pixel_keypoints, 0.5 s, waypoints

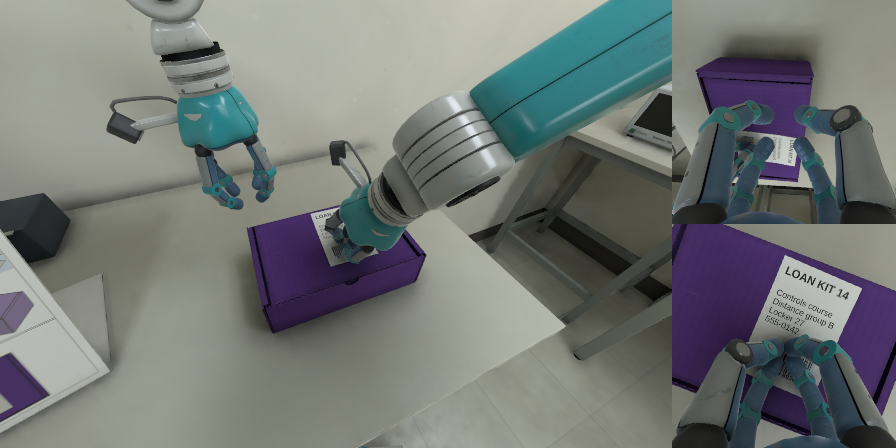R 17 23 389, -34 36 87, 93 24 26, 7, tips 0 -10 123, 10 0 123, 0 10 123, -11 0 123. L -120 -44 346, 9 74 67, -92 -19 34, 30, tips 0 21 123, 21 0 123, 0 -22 123, -22 0 123. Base. Head -3 44. Camera 376, 0 -72 -69

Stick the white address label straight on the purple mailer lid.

R539442577494493555515502561i500500500m500511504r491500504 L374307506395444506427453502t500499500i499500500m500500500r500500500 B500500500
